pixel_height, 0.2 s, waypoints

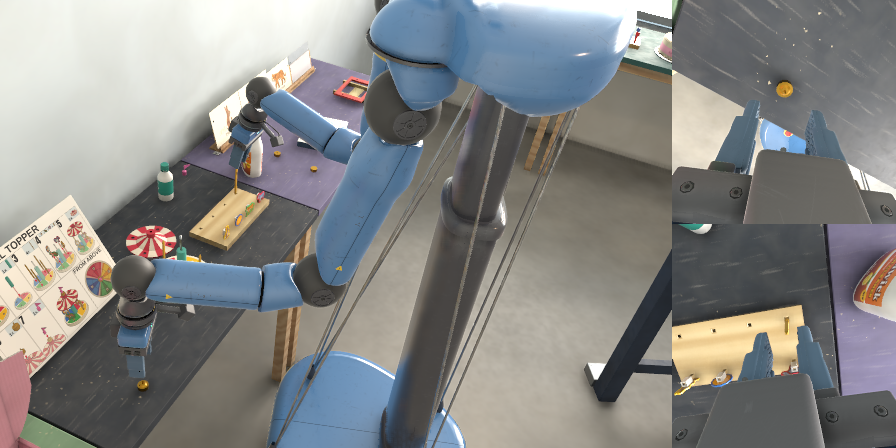R -140 1012 1500, -23 97 10, 39 0 92, 26. L -251 1049 845, -2 100 3, 0 -3 100, 46. Base. Camera 1141, 7 62 78, 99 -12 0

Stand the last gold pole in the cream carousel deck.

R235163114500500501500 L139359092 B500500500
